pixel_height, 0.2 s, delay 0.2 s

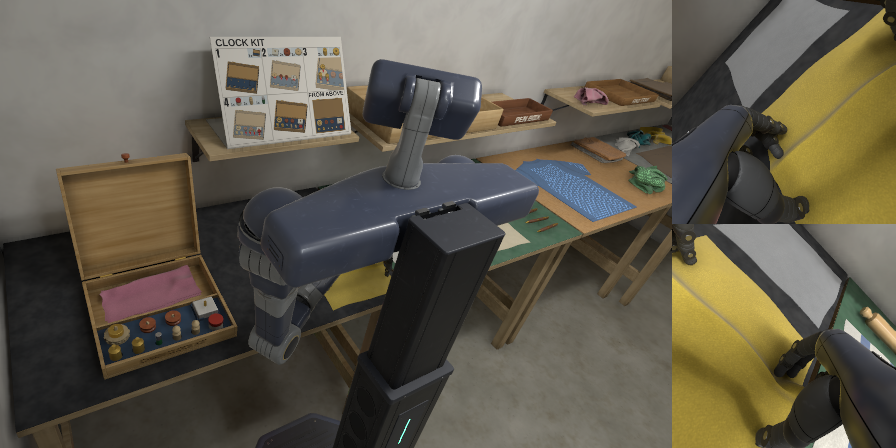R 292 981 1147, -1 100 0, -62 -1 78, 59, tips 15 0 125, 23 70 125, 6 79 124, -10 40 61, -21 40 55. L 114 980 1053, -1 100 2, 35 2 -94, 63, tips 15 -8 124, 23 -99 126, 7 -72 126, -10 -41 66, -21 -39 59. Base. Camera 996, 9 59 80, 99 -15 0

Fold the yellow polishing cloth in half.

R376264012501500501481t501512500i500498499m500497500r500500497l500501497 L322277013499500500483t501488499i500502500m499506498r500500497l501500497 B500500500
